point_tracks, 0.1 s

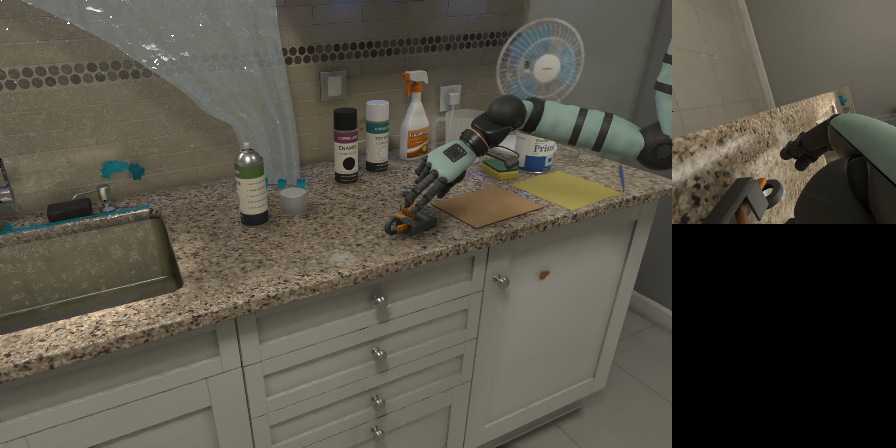R 197 -53 1041, -40 64 65, -68 27 -68, 96, tips 15 -10 124, 26 104 125, 5 104 125, -11 40 66, -27 37 59. Base. Camera 1405, -3 -90 -44
0: (458.1, 158.2, 0.962)
1: (440.7, 192.7, 1.080)
2: (411.0, 205.1, 1.001)
3: (0.015, -0.010, 0.124)
4: (0.026, 0.104, 0.125)
5: (0.005, 0.104, 0.125)
6: (-0.011, 0.040, 0.066)
7: (-0.027, 0.037, 0.059)
base: (0.000, 0.000, 0.000)

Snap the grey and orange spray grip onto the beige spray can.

0: (458.9, 161.6, 0.965)
1: (441.4, 195.6, 1.083)
2: (411.8, 208.3, 1.004)
3: (0.015, -0.010, 0.123)
4: (0.026, 0.103, 0.125)
5: (0.005, 0.103, 0.125)
6: (-0.011, 0.040, 0.067)
7: (-0.027, 0.037, 0.058)
